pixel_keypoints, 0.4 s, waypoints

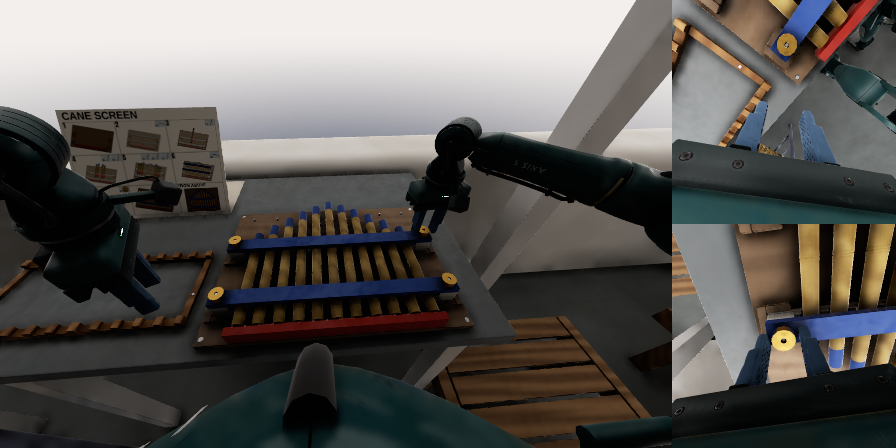R 207 9 524, -2 75 67, -98 11 -15, 34. L -271 97 323, 0 75 66, 49 58 -65, 38. Base. Head -4 42. Camera 428, 0 -74 -67

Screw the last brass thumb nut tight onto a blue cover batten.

R603438500591506491582504510 L251509500 B500500500
